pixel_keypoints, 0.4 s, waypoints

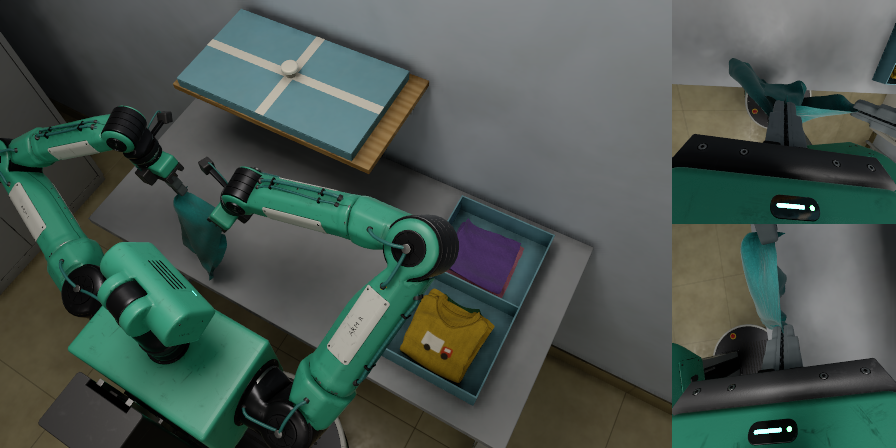R -248 -24 1325, -37 19 91, 51 -78 37, 2. L -354 -79 1356, 33 53 78, 78 31 -54, 2. Base. Camera 1452, -8 -50 -86

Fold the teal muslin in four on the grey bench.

R405465524395482526399474523 L323402526357444528353442525 B500500500
